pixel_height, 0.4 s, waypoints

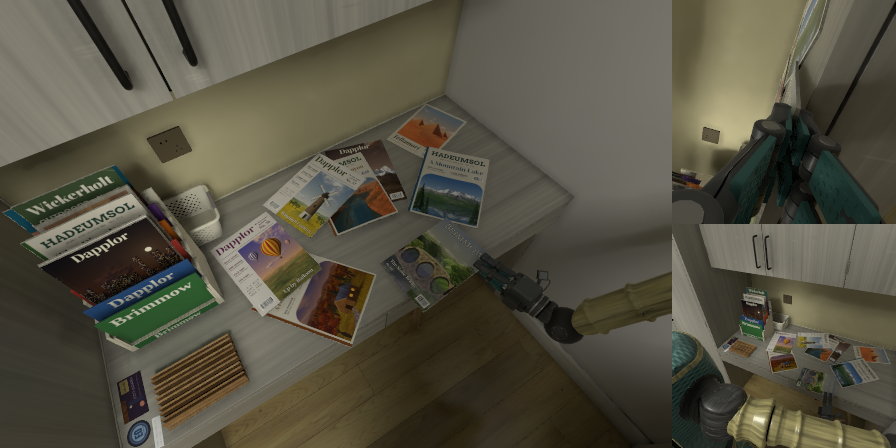R 336 898 453, -66 0 75, 1 100 1, 3. Base. Camera 909, -6 83 56, 100 7 0

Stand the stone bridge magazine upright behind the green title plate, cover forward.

R482234106533480463498 B500500500
